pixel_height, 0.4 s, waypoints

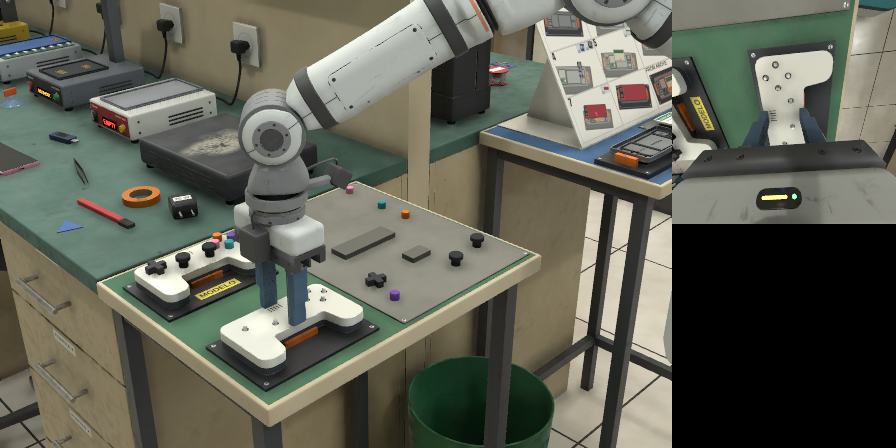R -78 531 861, -1 100 0, 67 0 -74, 44. Camera 569, -1 44 90, 100 3 0

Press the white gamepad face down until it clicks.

R284280061500507499479
